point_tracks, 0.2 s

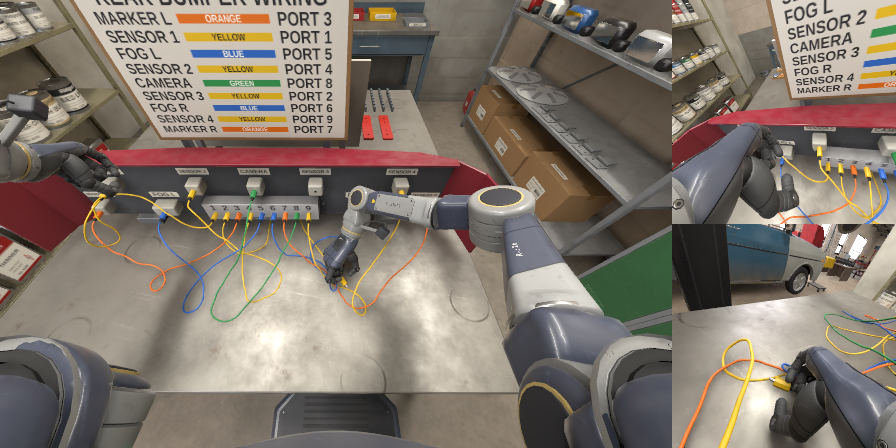R 25 161 679, 18 83 53, -85 41 -34, 12, tips 17 26 106, 19 63 101, 6 43 74, -10 40 66, -21 39 60. L -446 -84 487, 32 42 85, 50 68 -53, 15, tips 18 -26 106, 17 -69 107, 6 -44 74, -10 -41 66, -22 -40 59. Base. Head 0 52. Camera 1436, 0 -62 -79
0: (336.3, 246.5, 0.615)
1: (348.3, 275.9, 0.684)
2: (339.0, 281.4, 0.673)
3: (0.017, 0.026, 0.106)
4: (0.019, 0.063, 0.101)
5: (0.006, 0.043, 0.074)
6: (-0.010, 0.040, 0.066)
7: (-0.021, 0.039, 0.060)
10: (39.1, 140.9, 0.385)
11: (119.9, 187.5, 0.477)
12: (119.6, 177.5, 0.496)
13: (0.018, -0.026, 0.106)
14: (0.017, -0.069, 0.107)
15: (0.006, -0.044, 0.074)
16: (-0.010, -0.041, 0.066)
17: (-0.022, -0.040, 0.059)
base: (0.000, 0.000, 0.000)
head: (-0.002, 0.908)

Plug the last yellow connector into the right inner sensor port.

0: (336.9, 247.9, 0.623)
1: (350.0, 276.1, 0.694)
2: (339.3, 282.5, 0.681)
3: (0.017, 0.025, 0.107)
4: (0.015, 0.073, 0.112)
10: (39.8, 140.4, 0.386)
11: (120.2, 187.1, 0.478)
12: (120.0, 177.1, 0.497)
14: (0.017, -0.069, 0.108)
17: (-0.021, -0.040, 0.059)
head: (-0.005, 0.907)
